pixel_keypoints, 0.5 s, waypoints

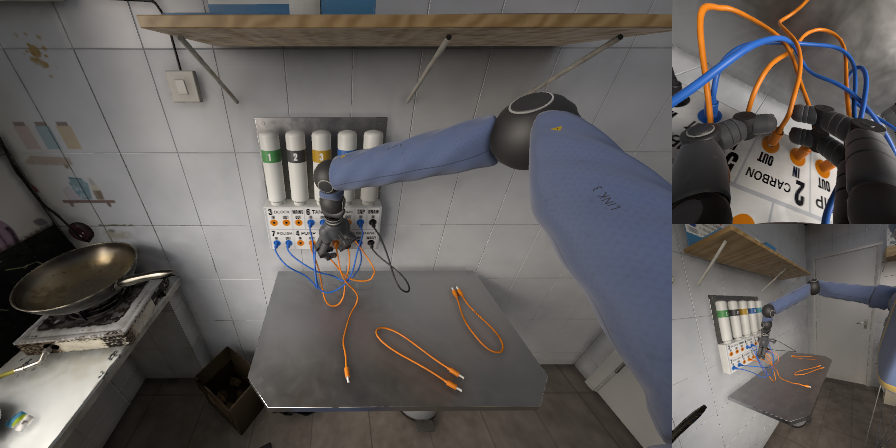R 2 105 939, 5 65 76, -90 35 -25, 14, tips 0 -20 159, 15 16 160, -15 17 159. Base. Head 7 31. Camera 773, 0 -86 -52

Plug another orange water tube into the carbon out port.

R497511501503538500498542502t500505497i500496498m500498500 B499500500 E500500
